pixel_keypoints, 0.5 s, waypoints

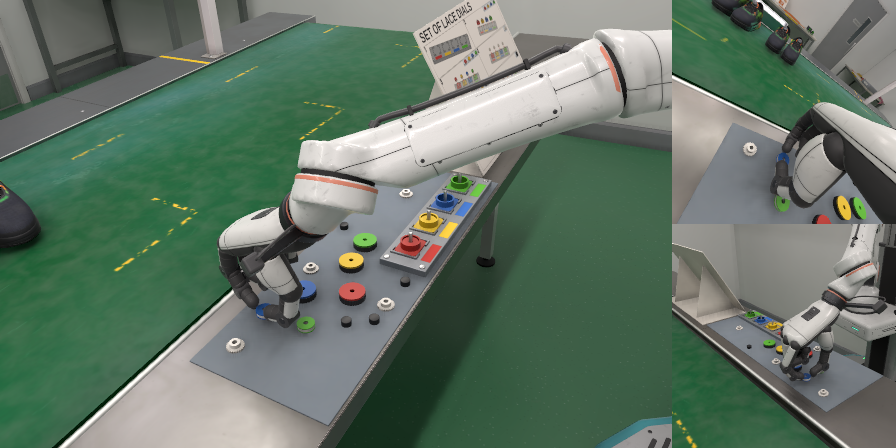R -102 123 810, 3 82 57, -73 -37 57, 7, tips 24 45 155, 25 84 157, 9 62 97, -14 57 87, -30 57 79. Camera 551, -6 -84 -55

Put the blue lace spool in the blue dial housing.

R462450526473559526463551521t500503499i500497498m500500500r500501499l500500500
